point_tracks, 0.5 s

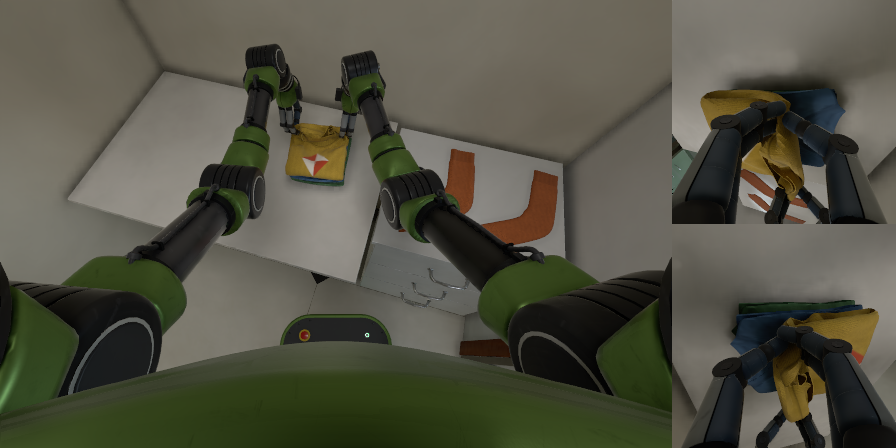R 29 -287 891, -13 57 81, -4 81 -58, 0, tips 0 -4 142, 12 2 143, -12 11 147. L -128 -300 895, 7 61 79, 31 -77 56, 0, tips 0 6 142, 12 -6 144, -12 -11 146. Base. Camera 1572, 0 -40 -92
0: (351.1, 94.6, 0.794)
1: (344.4, 128.7, 0.897)
2: (344.3, 132.7, 0.885)
3: (0.000, -0.004, 0.142)
4: (0.012, 0.002, 0.143)
5: (-0.012, 0.011, 0.147)
10: (286.2, 89.6, 0.799)
11: (295.2, 125.3, 0.900)
12: (292.7, 129.0, 0.889)
13: (0.000, 0.006, 0.142)
14: (0.012, -0.006, 0.144)
15: (-0.012, -0.011, 0.146)
base: (0.000, 0.000, 0.000)

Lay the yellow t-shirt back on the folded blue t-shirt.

0: (352.0, 95.4, 0.819)
1: (345.3, 128.2, 0.922)
2: (345.0, 132.1, 0.911)
3: (0.000, 0.009, 0.135)
4: (0.012, -0.006, 0.139)
5: (-0.012, -0.006, 0.139)
10: (287.9, 90.6, 0.824)
11: (296.7, 124.9, 0.925)
12: (294.4, 128.6, 0.914)
13: (0.000, -0.007, 0.135)
14: (0.012, 0.004, 0.139)
15: (-0.012, 0.003, 0.140)
